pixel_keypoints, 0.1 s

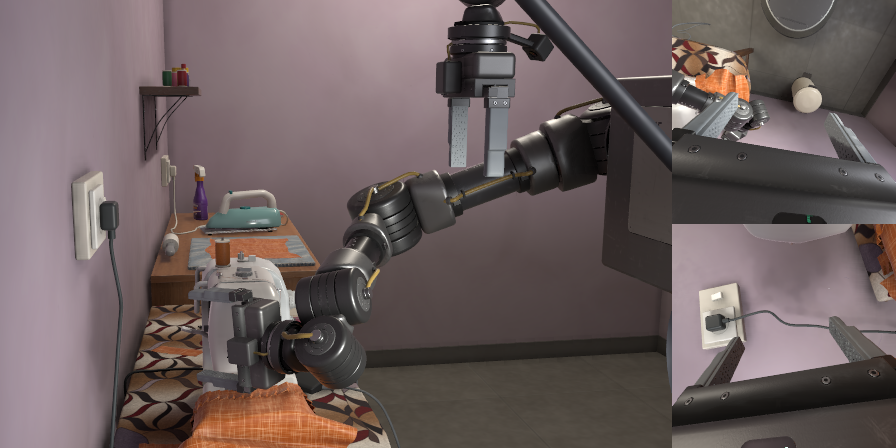R -185 156 1038, -86 -3 51, 7 98 17, 108. L 161 -73 863, 0 99 16, 17 16 -97, 110. Camera 1293, 0 -99 -16

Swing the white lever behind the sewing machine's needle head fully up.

done
